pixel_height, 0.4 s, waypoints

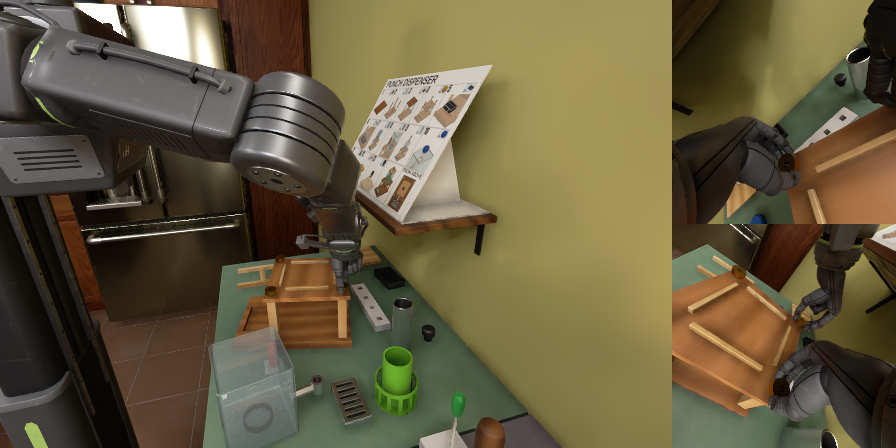R 4 393 640, -1 100 -10, 12 10 99, 19, tips 12 24 104, 20 54 105, 5 56 105, -8 34 52, -18 33 48. L 2 392 797, -9 100 -2, -97 -9 -24, 19, tips 14 -24 104, 20 -55 105, 5 -56 105, -8 -34 52, -18 -33 47. Base. Camera 549, -1 36 93, 100 2 0

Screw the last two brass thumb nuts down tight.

R340284157500557500485t502518494i499491498m499490497r499500498l500500497 L339253157499574499485t500483494i499509498m500508497r500500497l500499497 B500500500
